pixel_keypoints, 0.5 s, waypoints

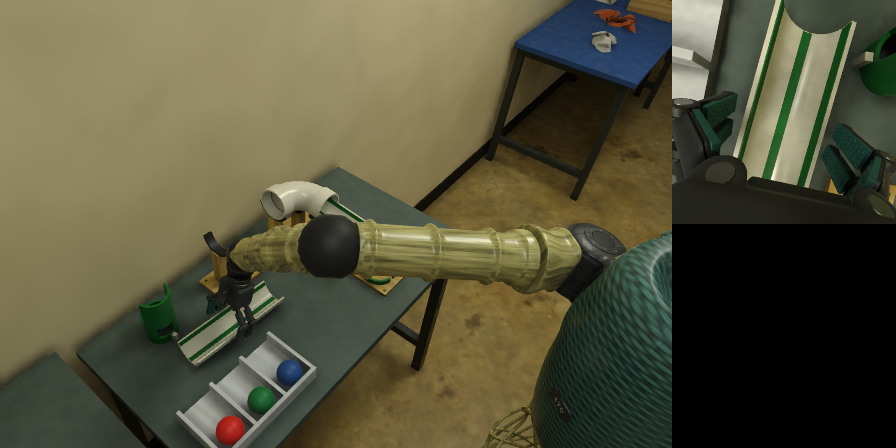R -294 273 1471, -26 84 48, -73 -50 47, 112. Base. Camera 1262, 5 -72 -69

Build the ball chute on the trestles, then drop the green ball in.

R400597500403662507382634494 B500500500
